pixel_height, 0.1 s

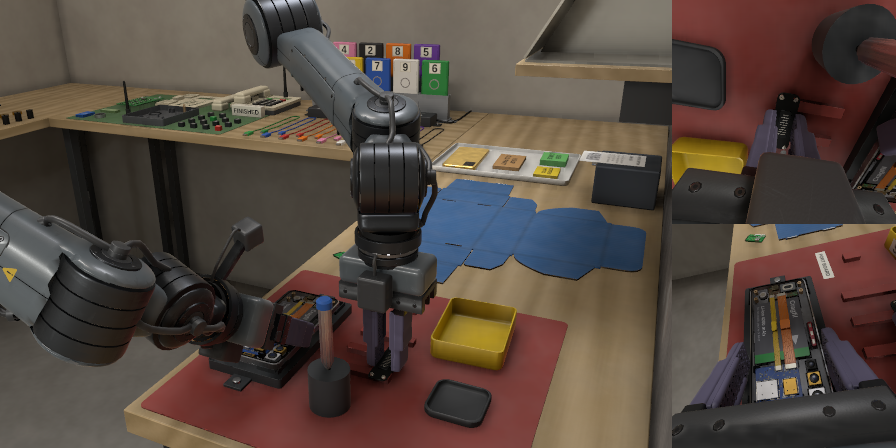R -85 393 658, 36 58 73, 90 1 -44, 76. L 48 405 612, 0 100 0, -89 0 45, 18. Base. Camera 426, -1 37 93, 100 2 0

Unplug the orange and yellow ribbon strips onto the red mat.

R271326032500500500490 L386344031500500500508 B500500500
